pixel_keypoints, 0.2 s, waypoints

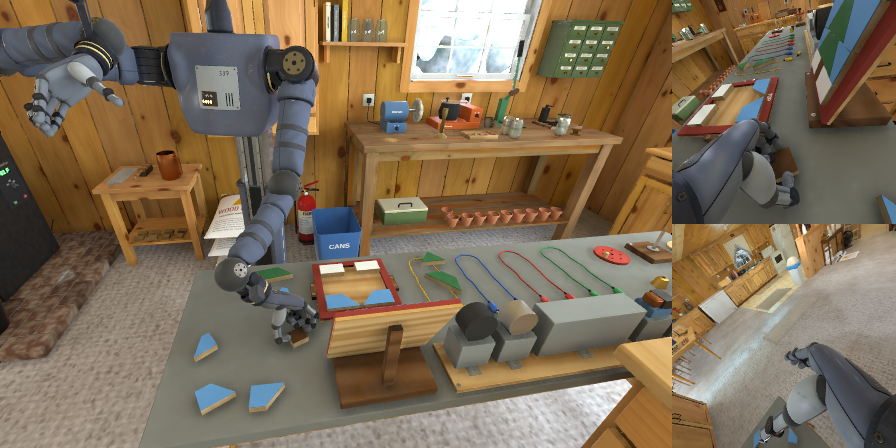R -444 -199 547, 59 77 -26, -77 44 -45, 96, tips 15 -12 123, 21 106 124, 4 106 125, -13 107 122, -28 104 102. L -89 271 749, 20 96 17, -84 26 -47, 21, tips 17 -21 107, 17 -72 108, 6 -43 74, -10 -40 66, -22 -40 59. Base. Camera 1428, 2 -86 -51

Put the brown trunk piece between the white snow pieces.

R220262501t500500500 L451598501457672505467665495t500490496i502512495m500500497r500500497l501500498 B500500500
